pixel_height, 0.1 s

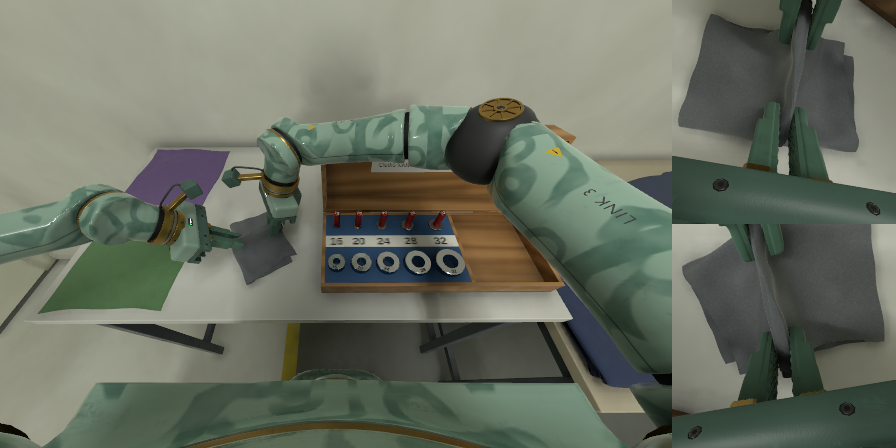R -147 428 294, -30 94 -14, -42 0 91, 12. L -222 427 259, 56 79 26, 42 0 -91, 10. Base. Head 0 54. Camera 479, 0 81 58, 100 0 0

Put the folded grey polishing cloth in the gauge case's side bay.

R269224068500500500497 L232237069500500500498 B500500500 E500500
